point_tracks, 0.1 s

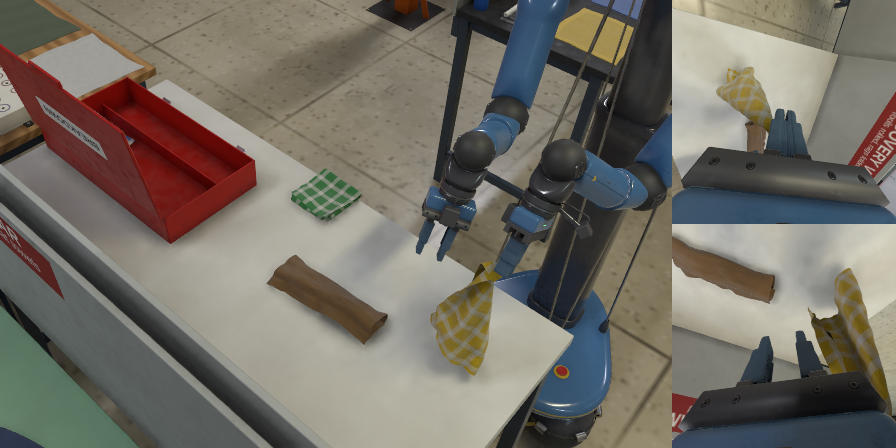R 190 52 1425, -31 85 43, 94 33 4, 34. L 310 82 1303, -38 86 34, -56 8 -82, 3. Base. Camera 1305, 3 -69 -72
0: (452.4, 197.2, 1.374)
1: (417.0, 244.5, 1.424)
2: (442.1, 253.2, 1.426)
10: (534.7, 211.1, 1.262)
11: (501.5, 268.5, 1.293)
12: (506.0, 266.9, 1.312)
base: (0.000, 0.000, 0.000)

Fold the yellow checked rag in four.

0: (451.2, 193.8, 1.383)
1: (415.9, 241.1, 1.431)
2: (440.8, 249.4, 1.436)
10: (534.8, 211.1, 1.262)
11: (501.3, 268.6, 1.292)
12: (506.3, 266.8, 1.313)
